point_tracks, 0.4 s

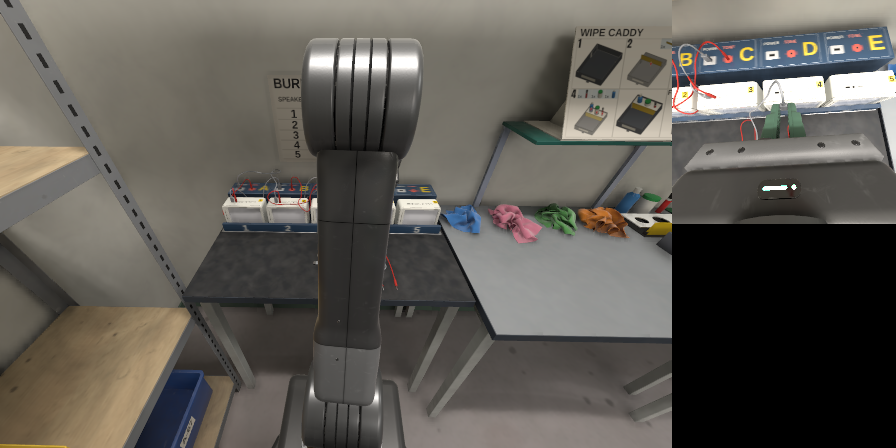R 120 -112 811, 1 21 98, 100 0 -1, 11. Base. Head 3 38. Camera 623, 0 -79 -62
0: (378.0, 173.1, 0.694)
1: (367.5, 188.3, 0.811)
2: (377.1, 188.3, 0.811)
base: (0.000, 0.000, 0.000)
head: (0.052, 0.662)

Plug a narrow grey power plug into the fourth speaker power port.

0: (369.4, 184.6, 0.765)
1: (362.4, 194.1, 0.885)
2: (368.1, 194.2, 0.884)
